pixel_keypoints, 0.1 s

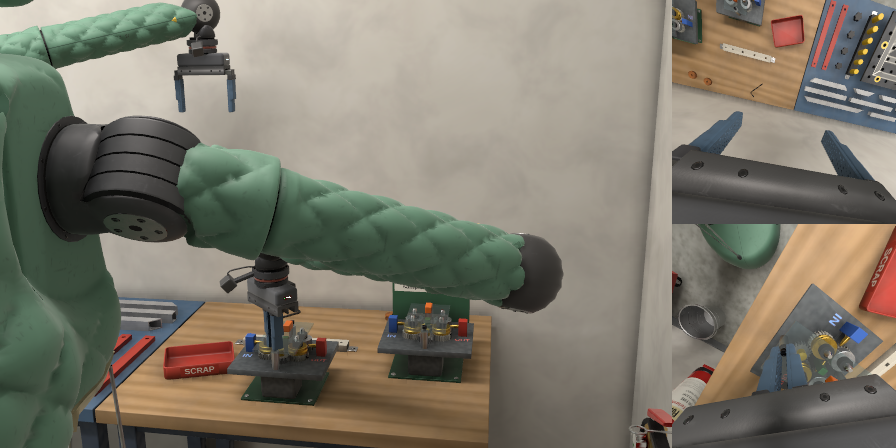R -118 227 1457, 3 97 26, -59 -19 78, 9. L -299 -271 1748, 2 97 25, -98 -3 19, 110. Base. Camera 718, -3 -97 -26

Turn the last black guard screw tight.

R435586499438676501437670499 L367245500 B500500500
